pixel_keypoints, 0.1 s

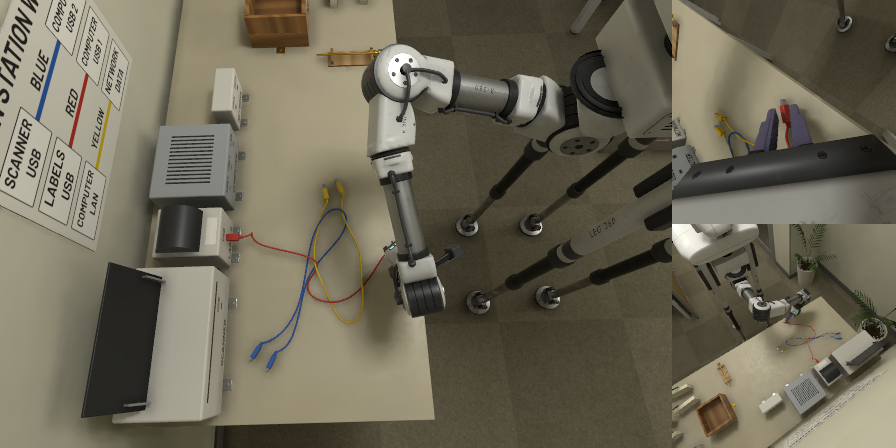R 151 49 890, 2 -32 95, 68 70 22, 18. Base. Camera 890, -2 -35 -94

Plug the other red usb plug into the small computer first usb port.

R574568518560526516571542515 B500500500
